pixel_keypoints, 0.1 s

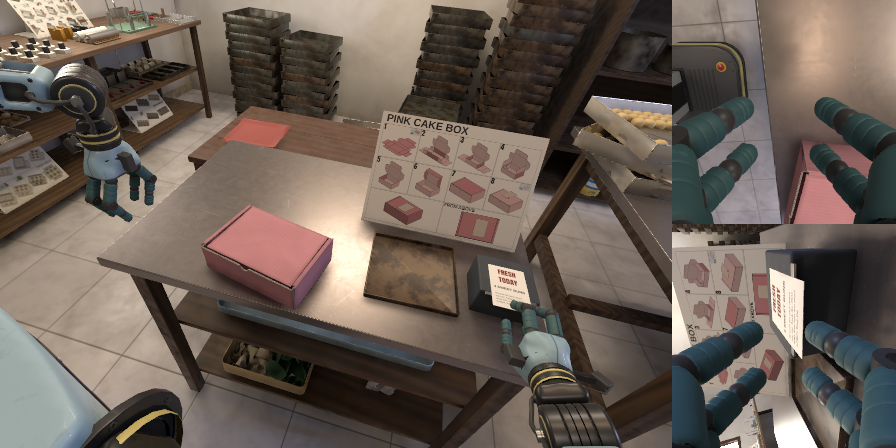R 337 172 587, 22 -36 91, -17 90 40, 26, tips 19 -21 131, 19 21 131, -19 21 131, -19 -21 131. L -410 -39 645, -7 75 66, 33 -60 73, 39, tips 19 27 132, 19 -27 131, -19 -27 131, -19 27 131. Base. Camera 1447, 8 -75 -66

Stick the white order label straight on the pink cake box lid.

R692716583680625556672647558t500501500i500500500m500500499 L271389500t500500500i500501500m500500500r500499500 B500500500
